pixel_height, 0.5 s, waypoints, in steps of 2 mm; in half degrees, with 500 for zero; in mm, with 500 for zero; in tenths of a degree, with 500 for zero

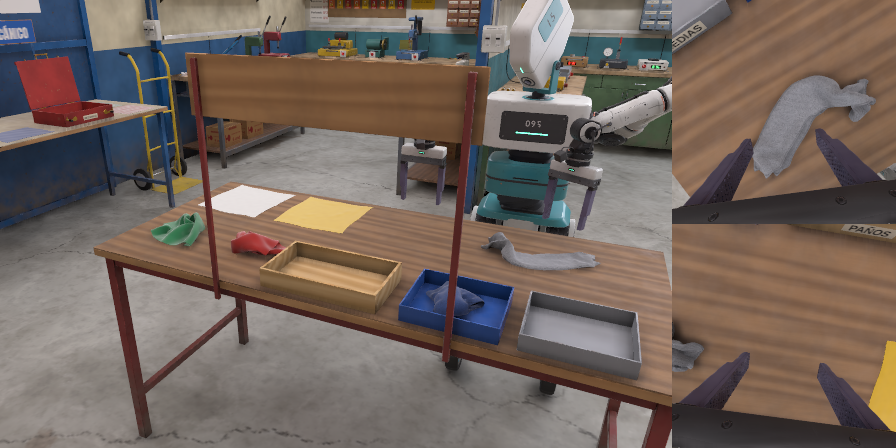R 265 570 1559, 0 100 0, -90 0 43, 102. L 652 581 1401, -8 100 -3, -64 -2 76, 94. Base. Camera 1523, 0 39 92, 100 0 0

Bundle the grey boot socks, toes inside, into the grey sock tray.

L567220471504474493497 B500500500
